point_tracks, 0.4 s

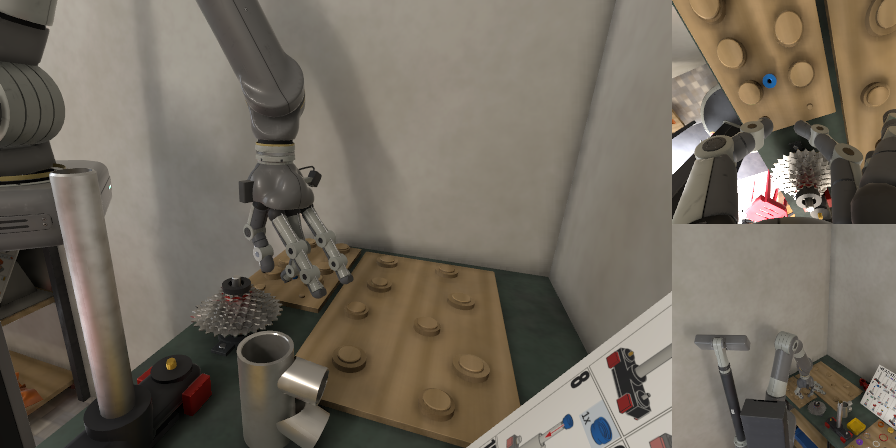R -100 70 611, -4 95 31, 75 23 -62, 28, tips 0 -27 176, 30 124 157, 0 24 178, -30 125 157. Camera 320, 4 -95 -31
0: (275.3, 195.2, 0.574)
1: (267.3, 260.0, 0.626)
2: (285.8, 268.4, 0.596)
3: (0.000, -0.027, 0.176)
4: (0.030, 0.124, 0.157)
5: (0.000, 0.024, 0.178)
6: (-0.030, 0.125, 0.157)

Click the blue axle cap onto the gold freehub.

0: (283.1, 188.2, 0.596)
1: (276.3, 251.0, 0.650)
2: (291.0, 259.8, 0.615)
5: (0.000, 0.025, 0.178)
6: (-0.030, 0.124, 0.157)
